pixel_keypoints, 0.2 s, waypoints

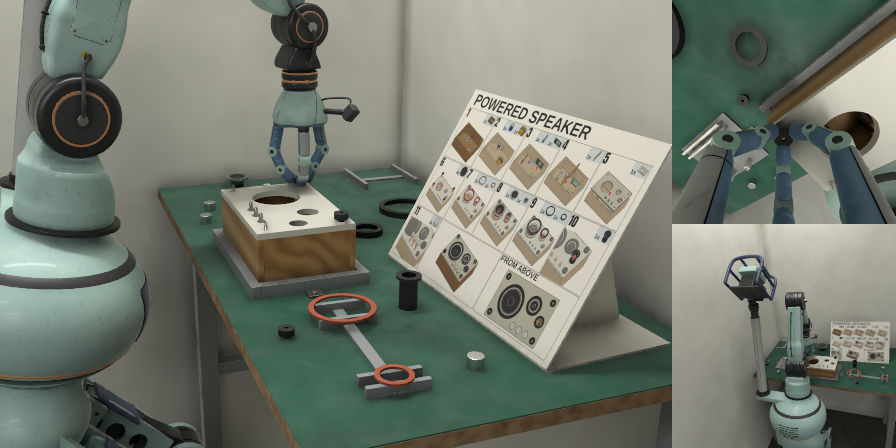R -61 -82 1402, -1 95 32, -75 20 -63, 16, tips 0 -16 146, 13 8 146, -15 8 146. Base. Camera 481, 0 -95 -32

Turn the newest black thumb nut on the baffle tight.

R463322500469424497458428503t500499500i501500500m499500500 B500500500
